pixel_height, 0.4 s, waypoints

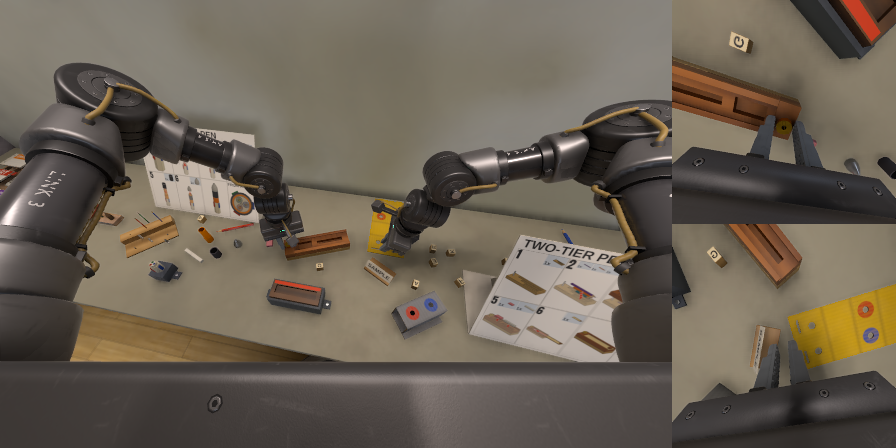R 143 565 336, -23 96 15, 28 -8 96, 14. L -150 604 364, 0 100 0, -95 0 -31, 26. Base. Head 0 54. Camera 663, 0 81 59, 100 0 0

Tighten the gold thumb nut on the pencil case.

R384244098 L287242059500477500508 E500500
